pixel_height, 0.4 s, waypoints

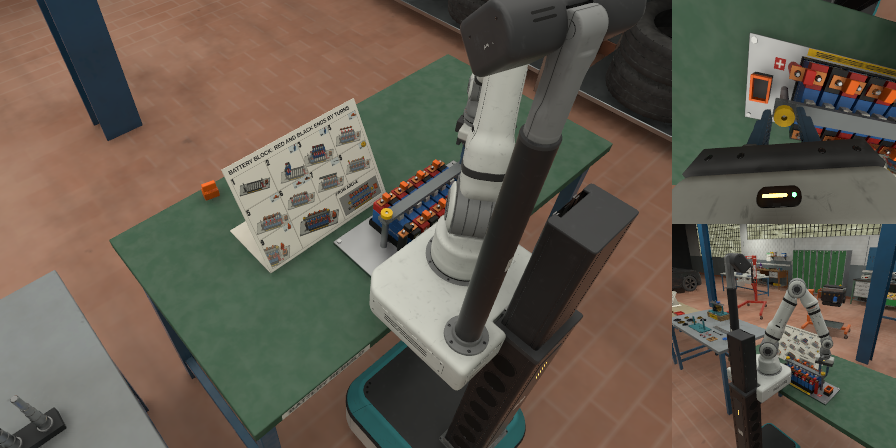R 348 966 1059, 0 100 1, -53 1 -85, 35. Base. Camera 1117, -1 76 65, 100 1 0

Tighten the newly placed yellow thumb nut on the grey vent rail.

R466155151500393499500 B500500500
